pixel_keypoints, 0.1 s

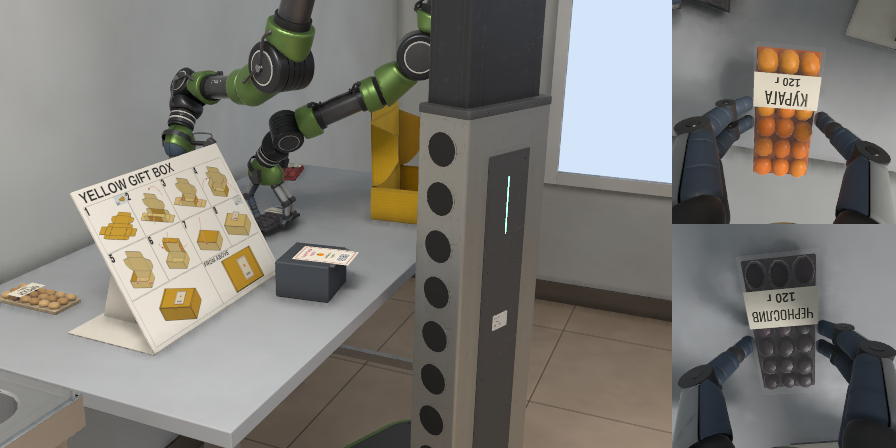R -160 -21 1977, 7 90 42, 87 15 -46, 65, tips 0 -40 145, 12 42 147, -12 42 146. L -351 -77 1859, 1 94 33, -33 31 -89, 65, tips 0 42 145, 12 -40 147, -12 -40 147. Base. Camera 632, 0 -95 -31

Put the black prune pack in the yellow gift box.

R431392495425458493446466493t500513498i500489499m500487499 L345378501345461506355447500t500486498i500512499m500512499
